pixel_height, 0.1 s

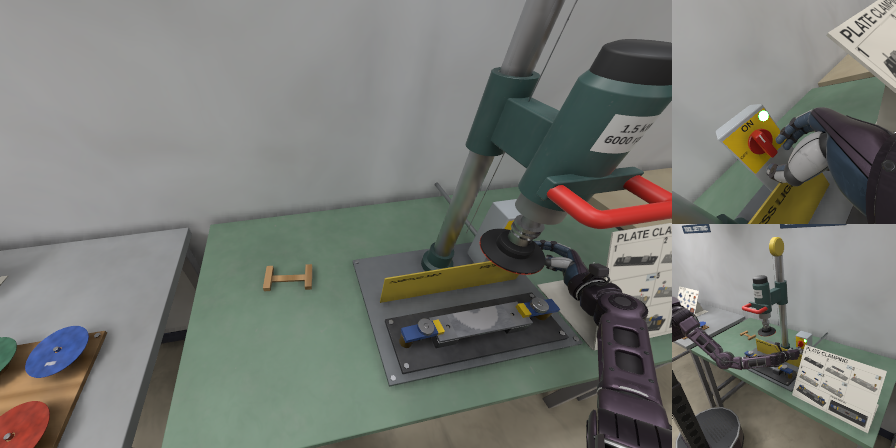R 493 506 438, -59 31 74, 78 0 62, 28, tips 13 19 104, 20 59 105, 6 59 105, -8 34 56, -18 32 50. Base. Camera 668, 0 69 73, 100 0 0

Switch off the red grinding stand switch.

R530245162500500500498t500502500i500498500m500498500r500500500l500500500 B500500500
